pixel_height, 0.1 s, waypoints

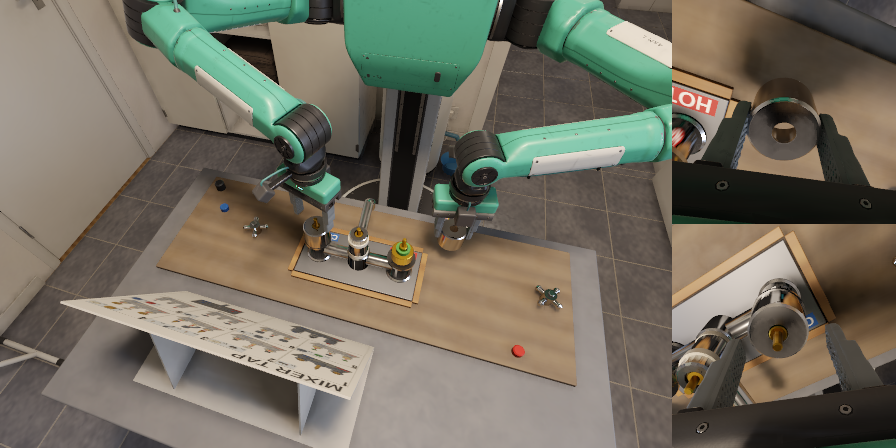R -71 588 456, -1 100 0, -80 -1 60, 66. L 217 650 454, 0 100 0, 99 0 -12, 53. Base. Camera 730, -4 80 59, 100 4 0

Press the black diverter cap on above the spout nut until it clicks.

R300201168500500499500 L451220126500500501490 B500500500
